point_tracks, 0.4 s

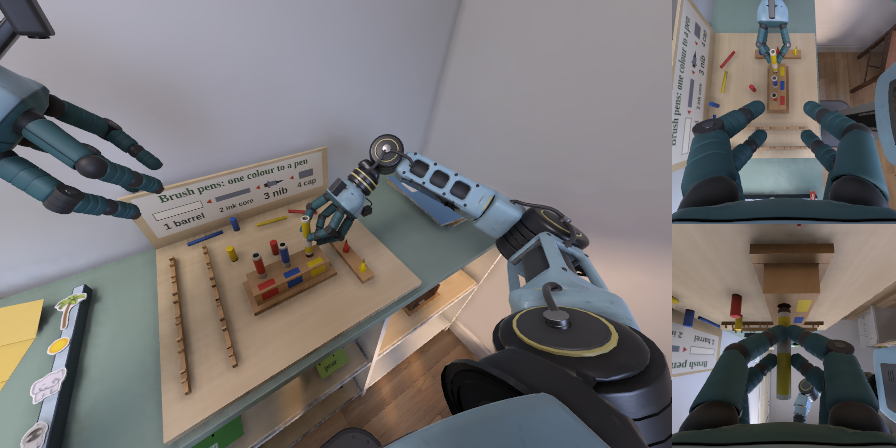R -47 22 494, -67 73 12, 52 58 -63, 0, tips 19 -4 131, 19 9 131, -19 14 131, -19 -15 131. L -217 -45 251, 49 42 76, 51 57 -64, 39, tips 19 28 131, 19 -28 131, -19 -28 131, -19 28 131. Base. Camera 470, 0 -75 -67
0: (351.4, 191.6, 0.480)
1: (311.2, 230.5, 0.501)
2: (315.4, 236.2, 0.488)
3: (0.019, -0.004, 0.131)
4: (0.019, 0.009, 0.131)
5: (-0.019, 0.014, 0.131)
6: (-0.019, -0.015, 0.131)
10: (-64.5, 85.2, 0.159)
11: (134.2, 195.2, 0.232)
12: (136.7, 170.2, 0.270)
13: (0.019, 0.028, 0.131)
14: (0.019, -0.028, 0.131)
15: (-0.019, -0.028, 0.131)
16: (-0.019, 0.028, 0.131)
base: (0.000, 0.000, 0.000)

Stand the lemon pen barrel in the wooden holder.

0: (350.9, 196.9, 0.489)
1: (311.4, 235.0, 0.510)
2: (315.6, 240.6, 0.497)
3: (0.019, -0.001, 0.129)
4: (0.019, 0.005, 0.129)
5: (-0.019, 0.009, 0.129)
6: (-0.019, -0.010, 0.130)
10: (-64.7, 85.1, 0.159)
11: (134.1, 195.2, 0.232)
12: (136.6, 170.2, 0.270)
